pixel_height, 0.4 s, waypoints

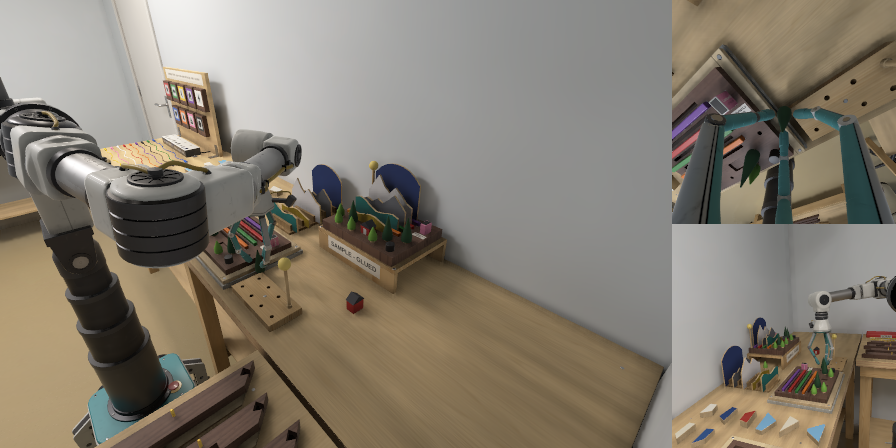R -209 497 728, -9 99 4, -44 0 -90, 33, tips 0 -23 199, 20 12 199, -20 12 199. Base. Camera 554, -1 48 88, 100 2 0

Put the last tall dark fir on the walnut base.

R259264034500500500499t500500500i500500499m499500500 B500500500
